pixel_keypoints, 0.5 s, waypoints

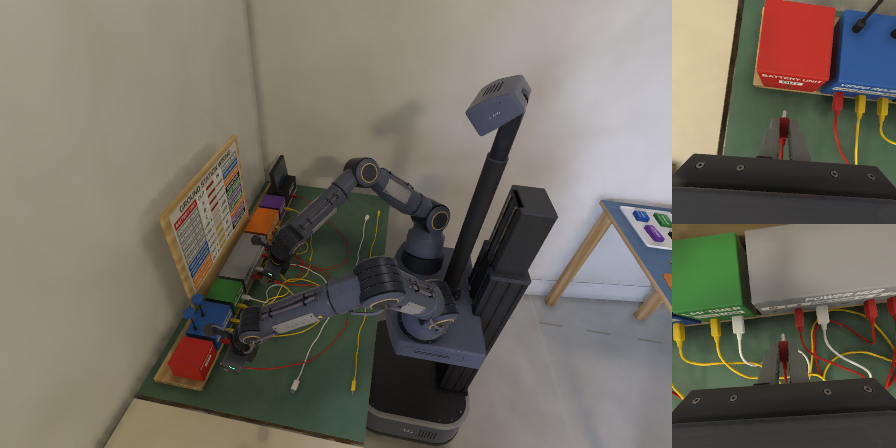R -236 183 1189, -44 62 65, 21 -63 75, 11. L -289 376 959, -45 64 62, 15 -64 76, 11. Base. Camera 988, 4 -76 -65

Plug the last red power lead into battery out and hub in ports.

R434558512421591512424584506 L397683518388704514385714523 B500500500
